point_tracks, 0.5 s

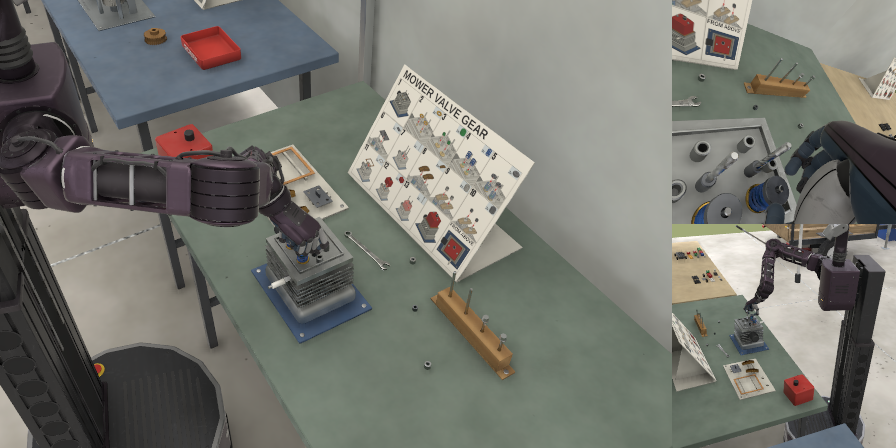R -64 48 1257, -7 69 73, 93 31 -21, 16, tips 14 19 90, 14 60 92, 5 36 60, -9 34 51, -18 33 46. Base. Camera 1080, 1 -71 -70
0: (303.2, 203.5, 1.170)
1: (292.3, 245.2, 1.261)
2: (309.9, 251.4, 1.253)
3: (0.014, 0.019, 0.090)
4: (0.014, 0.060, 0.092)
5: (0.005, 0.036, 0.060)
6: (-0.009, 0.034, 0.051)
7: (-0.018, 0.033, 0.046)
base: (0.000, 0.000, 0.000)

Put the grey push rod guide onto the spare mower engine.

0: (302.6, 194.8, 1.156)
1: (291.5, 237.6, 1.247)
2: (309.4, 243.9, 1.239)
5: (0.005, 0.036, 0.061)
6: (-0.009, 0.034, 0.056)
7: (-0.017, 0.032, 0.049)
